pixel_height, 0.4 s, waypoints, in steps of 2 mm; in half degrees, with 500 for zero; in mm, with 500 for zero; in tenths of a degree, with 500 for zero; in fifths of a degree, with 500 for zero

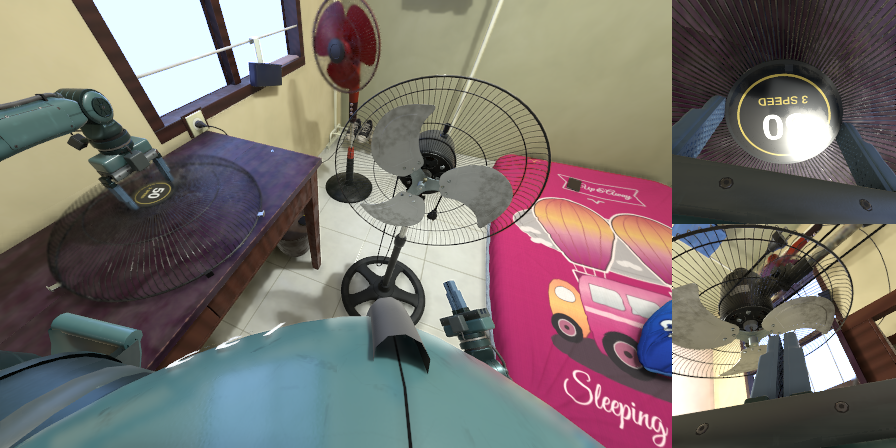R 315 585 287, -18 -20 96, -50 86 9, 3. L -485 388 460, 0 100 0, 31 0 95, 106. Base. Head 11 49. Camera 1246, 0 75 66, 100 0 0

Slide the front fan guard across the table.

R449285330500500500504 L150192428500469500489 B500500500 E500499
